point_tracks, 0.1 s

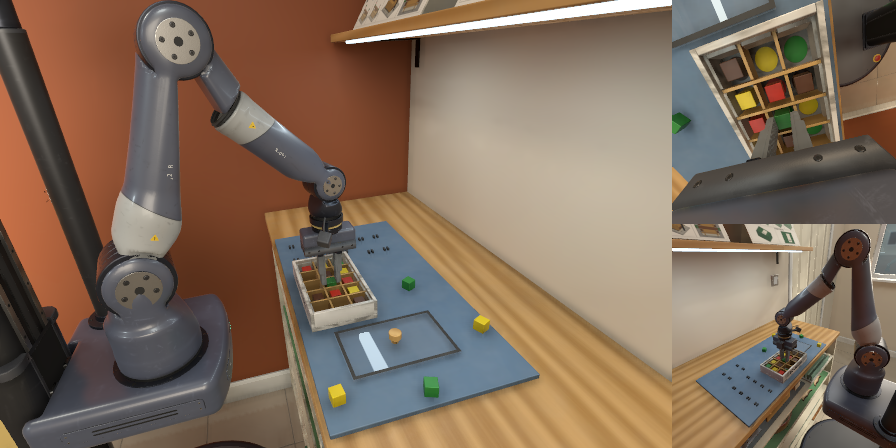R -12 118 824, 5 91 42, -96 16 -22, 21. Base. Camera 509, -5 -91 -42
0: (326.0, 227.3, 0.774)
1: (338.3, 274.3, 0.828)
2: (320.4, 277.8, 0.819)
base: (0.000, 0.000, 0.000)

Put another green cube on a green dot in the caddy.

0: (326.3, 227.5, 0.774)
1: (341.8, 273.9, 0.830)
2: (317.3, 278.6, 0.817)
base: (0.000, 0.000, -0.001)
